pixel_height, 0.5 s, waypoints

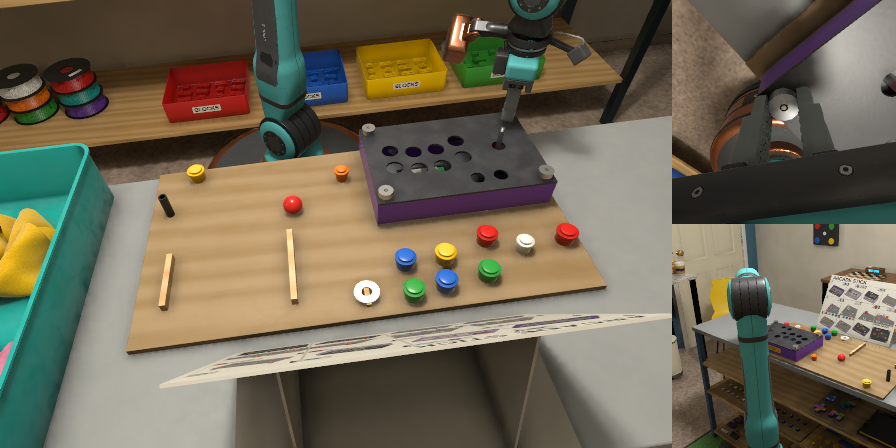R 297 523 726, 0 100 0, -32 0 -95, 23. Camera 610, -4 75 66, 100 6 0

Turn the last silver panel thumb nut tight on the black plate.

R508109087500499500512
